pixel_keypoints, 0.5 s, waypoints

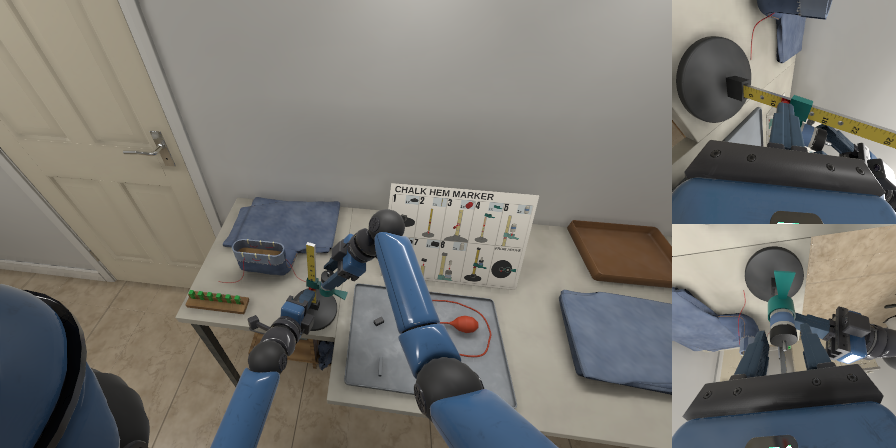R -16 132 813, -55 56 62, -5 72 -69, 46. L -72 189 846, 30 -40 87, 14 -88 -45, 0. Base. Camera 1671, 0 -69 -72

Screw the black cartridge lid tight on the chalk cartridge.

R517523530487560497499589506 L453650500 B500500500
